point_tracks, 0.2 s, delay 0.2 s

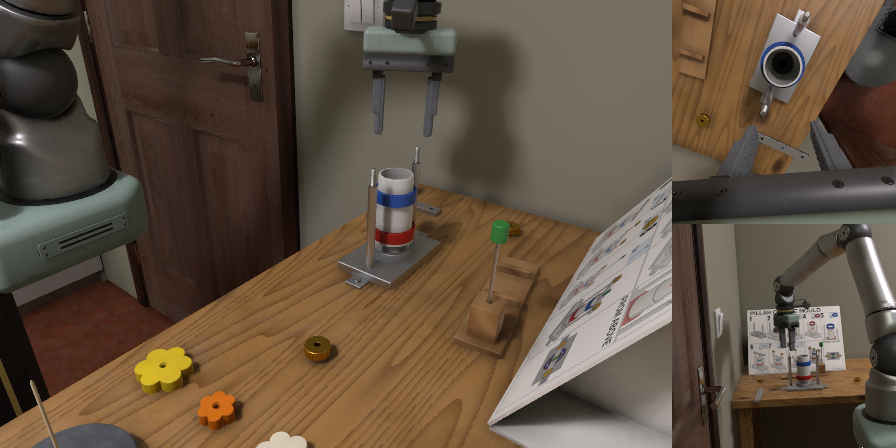R 90 -133 649, -1 89 45, -99 -7 12, 54. Camera 349, 0 -89 -46
0: (409.5, 28.3, 0.595)
1: (430.2, 125.5, 0.644)
2: (374.6, 122.7, 0.653)

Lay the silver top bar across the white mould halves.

0: (411.3, 69.2, 0.679)
1: (423.2, 148.5, 0.745)
2: (386.3, 153.4, 0.722)
